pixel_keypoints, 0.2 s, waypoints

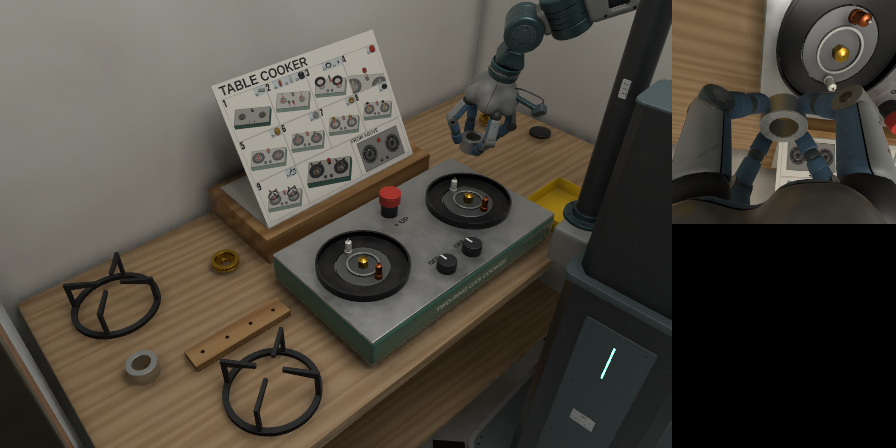R 294 -184 1233, -17 66 73, -98 -6 -18, 48, tips 0 -35 157, 34 0 157, 0 33 157, -33 0 157. Base. Camera 832, -2 -77 -64

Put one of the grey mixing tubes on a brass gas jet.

R658323461648395463625393463t500509497i485502494m500483493r515502494 B500500500
